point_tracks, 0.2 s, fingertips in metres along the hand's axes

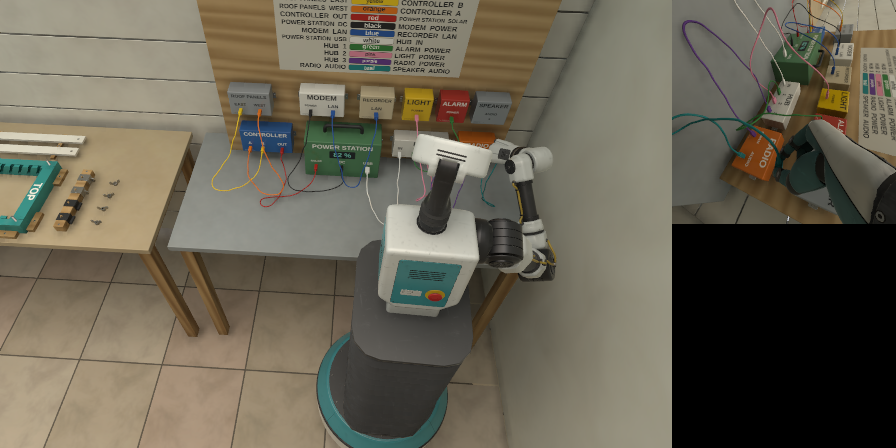R 562 -236 1582, 31 -19 93, -94 -22 27, 0, tips 14 36 124, 18 57 126, 6 45 63, -10 43 56, -22 42 51. Base. Camera 2168, 1 -60 -80
0: (498.0, 156.6, 1.470)
1: (500.3, 155.4, 1.579)
2: (494.3, 154.3, 1.585)
3 thumb: (0.014, 0.036, 0.124)
4 index: (0.018, 0.057, 0.126)
5 middle: (0.006, 0.045, 0.063)
6 ring: (-0.010, 0.043, 0.056)
7 little: (-0.022, 0.042, 0.051)
base: (0.000, 0.000, 0.000)

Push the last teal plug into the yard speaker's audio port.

0: (503.8, 141.1, 1.465)
1: (498.1, 139.0, 1.580)
2: (492.2, 138.6, 1.582)
3 thumb: (0.018, 0.053, 0.118)
4 index: (0.019, 0.038, 0.119)
